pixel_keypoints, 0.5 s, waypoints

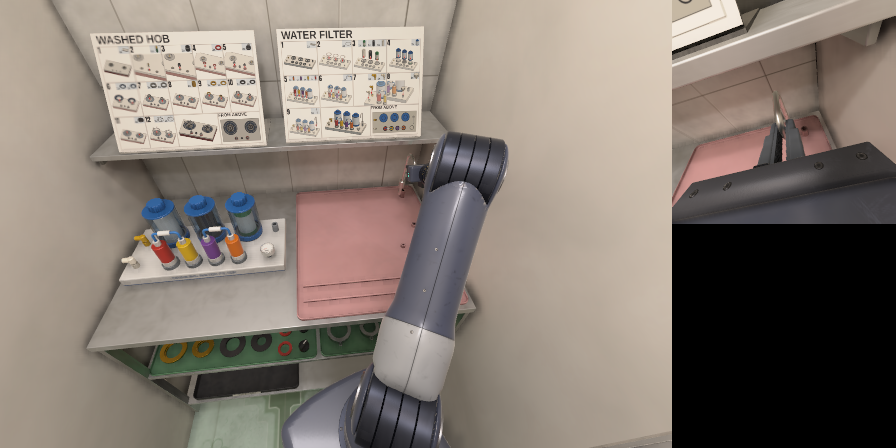R 264 -188 922, -10 -32 94, 99 -8 8, 8. Base. Camera 738, 0 -71 -70

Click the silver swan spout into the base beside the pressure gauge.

R573442409555434422561434421 B500500500
